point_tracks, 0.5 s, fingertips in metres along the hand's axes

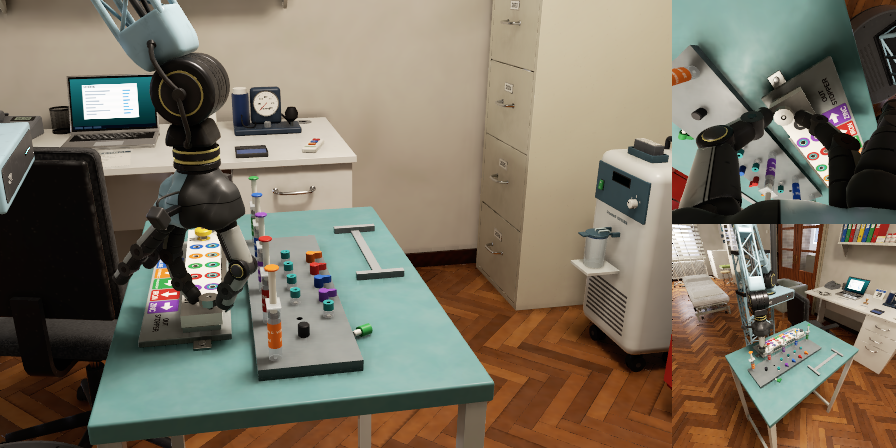R -177 93 939, 1 94 34, -91 -14 40, 28, tips 0 -27 176, 30 124 157, 0 24 178, -30 125 157. Camera 466, -1 -94 -34
0: (200.1, 207.7, 0.898)
1: (221.5, 293.4, 0.929)
2: (192.4, 287.2, 0.949)
3 thumb: (0.000, -0.027, 0.176)
4 index: (0.030, 0.124, 0.157)
5 middle: (0.000, 0.024, 0.178)
6 ring: (-0.030, 0.125, 0.157)

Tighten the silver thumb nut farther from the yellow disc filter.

0: (201.1, 207.2, 0.899)
1: (213.7, 293.0, 0.930)
2: (202.0, 286.6, 0.949)
3 thumb: (0.000, -0.018, 0.173)
4 index: (0.030, 0.119, 0.162)
5 middle: (0.000, 0.010, 0.173)
6 ring: (-0.030, 0.120, 0.161)
